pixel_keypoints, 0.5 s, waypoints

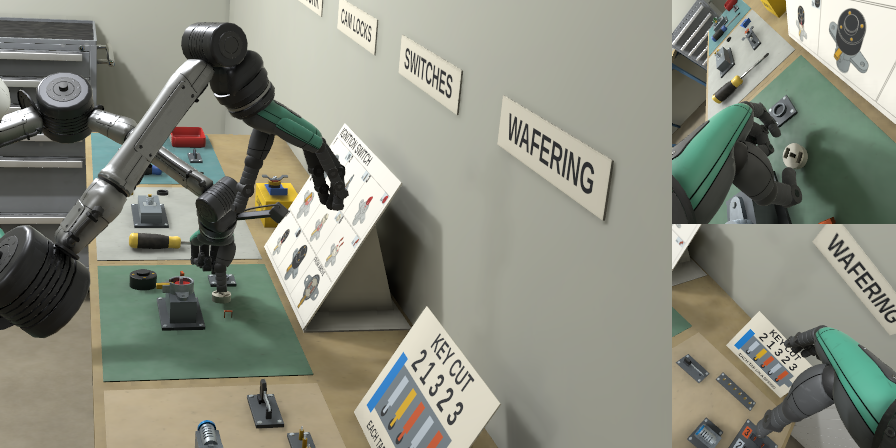R -63 -30 1375, -7 95 31, 90 -8 43, 96, tips 15 -12 123, 21 106 124, 4 106 125, -13 107 122, -28 104 102. L -205 111 1994, -8 95 31, 14 32 -94, 27, tips 16 -18 107, 17 -76 107, 7 -44 74, -10 -40 66, -21 -40 59. Base. Camera 762, 7 -95 -31

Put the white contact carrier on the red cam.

R454320500 L387511502385614502384599502t500500500i500500500m500500500r500500500l500500500 B500500500
